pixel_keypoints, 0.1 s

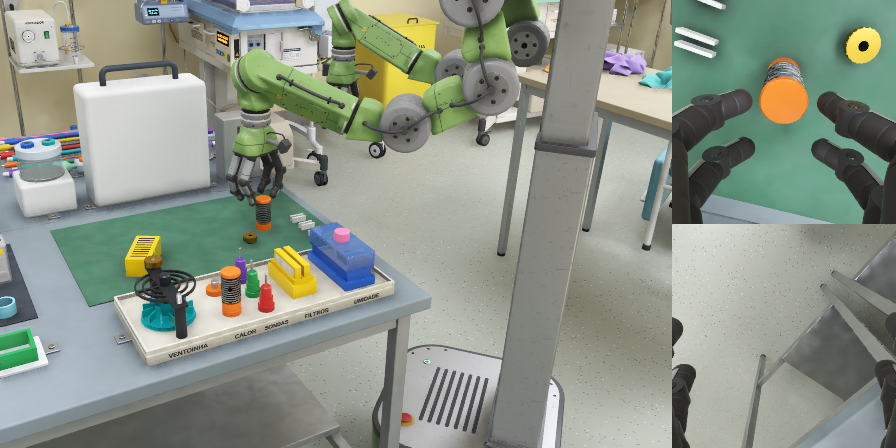R 14 -278 1834, -3 90 43, -34 39 -86, 126, tips 18 -74 147, 18 74 147, -18 74 147, -18 -74 147. L -165 -64 1471, -3 90 43, -65 30 -69, 42, tips 18 29 147, 18 -29 147, -18 -28 146, -18 28 146. Base. Camera 650, 3 -90 -43

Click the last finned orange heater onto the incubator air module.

R506271500513329500495351500 L420375502411462503430451500t500500500i500500500m500501500r500499500 B500500500
